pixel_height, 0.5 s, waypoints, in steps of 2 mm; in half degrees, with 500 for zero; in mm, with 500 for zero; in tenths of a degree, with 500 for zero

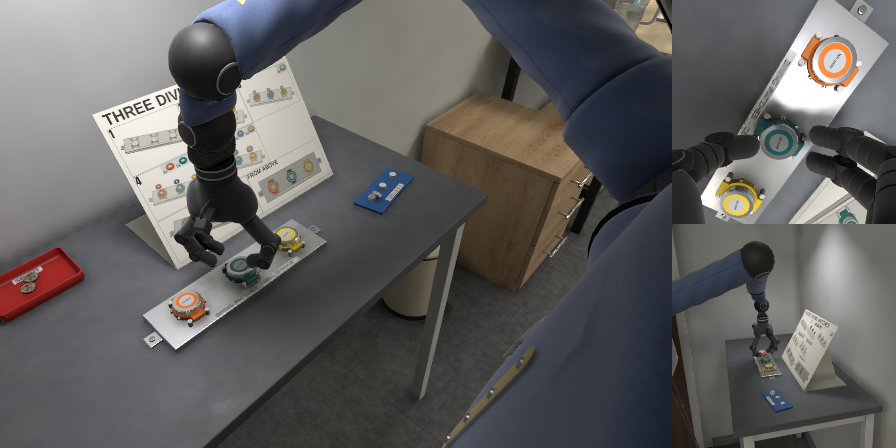R -176 577 576, 0 100 0, -97 0 24, 48, tips 0 -36 159, 15 34 160, -15 34 160. Base. Camera 1511, 0 65 76, 100 0 0

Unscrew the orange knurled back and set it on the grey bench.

R191286469500502500501t500500500i500500500m500500500 B500500500
